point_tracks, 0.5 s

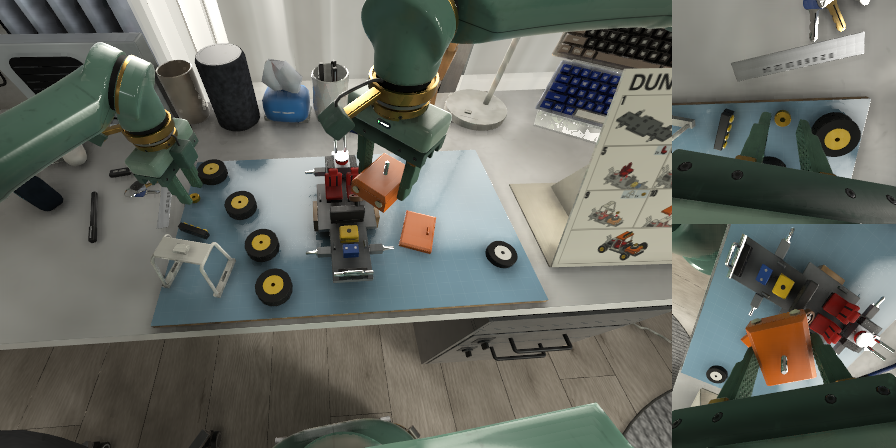R 69 -66 414, 1 55 83, -74 -55 38, 59. L -277 -65 545, 0 56 83, 20 -81 55, 31. Base. Head -9 56. Camera 457, 0 -56 -83
0: (397.6, 101.5, 0.314)
1: (406.3, 191.3, 0.399)
2: (361.8, 163.9, 0.429)
10: (155.9, 137.9, 0.446)
11: (195.1, 178.8, 0.559)
12: (182.2, 199.2, 0.531)
base: (0.000, 0.000, 0.000)
head: (-0.163, 0.977)

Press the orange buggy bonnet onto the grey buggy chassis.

0: (354.6, 172.4, 0.332)
1: (373.0, 227.7, 0.433)
2: (326.8, 229.6, 0.431)
10: (155.8, 138.0, 0.446)
11: (195.1, 178.9, 0.559)
12: (182.2, 199.2, 0.531)
